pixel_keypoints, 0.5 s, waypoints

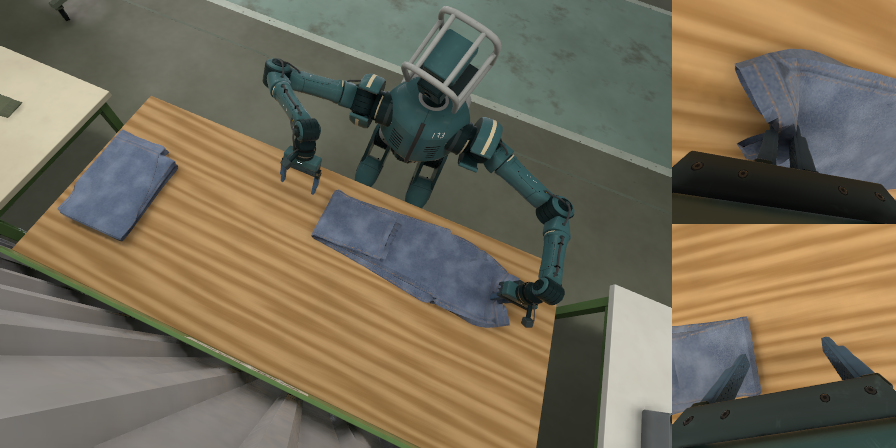R -125 -133 1070, -21 65 74, -92 -39 8, 100. L 548 254 1095, -23 31 92, -89 -46 -7, 15. Base. Camera 1112, 8 -38 -92

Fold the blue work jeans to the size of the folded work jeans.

R467396500 L680588453651595459658600457 B500500500
